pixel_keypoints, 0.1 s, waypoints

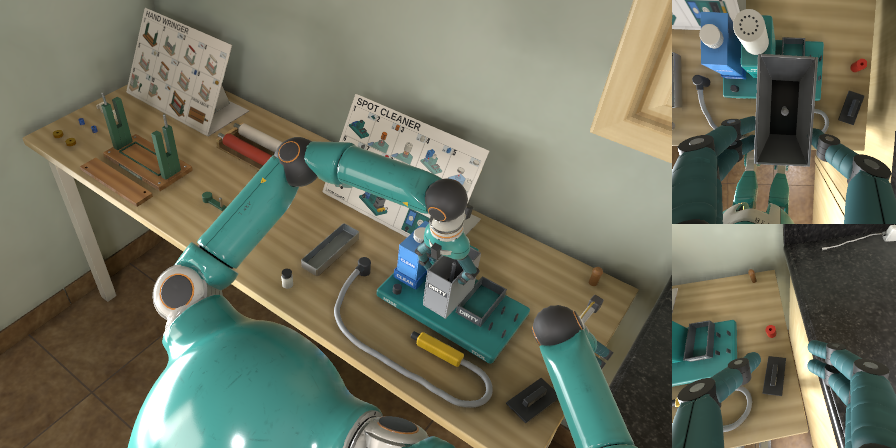R 450 220 1175, 46 25 85, 69 50 -53, 51, tips 0 -35 145, 12 34 146, -12 34 146. L 222 92 1261, 15 57 81, 77 45 -46, 52, tips 0 34 145, 12 -35 146, -12 -35 146. Base. Camera 1219, 0 -72 -69

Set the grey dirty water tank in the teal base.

R729665500721656501758694498t500500500i500500500m500500500 L609518499622578502598557497t500472490i500524494m500524494 B499476505
